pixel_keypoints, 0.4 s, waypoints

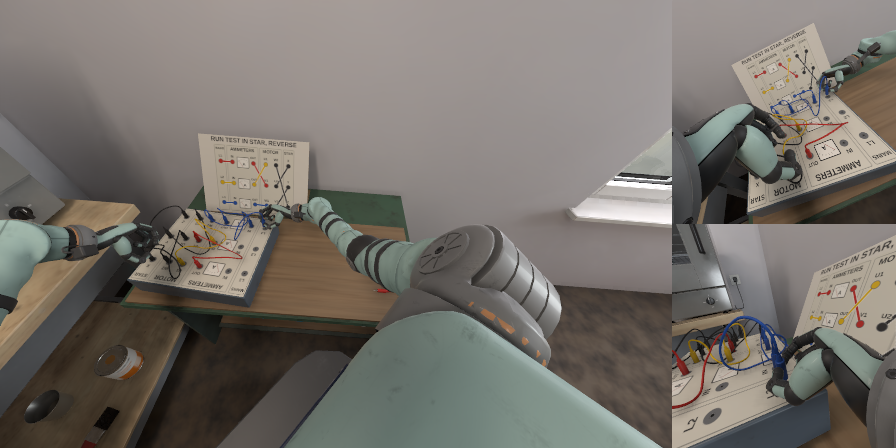R -255 1 771, -75 67 0, -63 -71 31, 1, tips 18 28 90, 18 47 91, 5 37 53. L -427 63 527, 33 61 72, 4 75 -66, 11, tips 14 -22 90, 14 -57 92, 6 -36 62. Base. Head -46 46. Camera 699, 5 -66 -75

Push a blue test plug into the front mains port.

R451464500426500502425498498t498509496i499492495m500500501 L264490503317545507321531498t500500500i500500500m500500500 B500500500 E500500
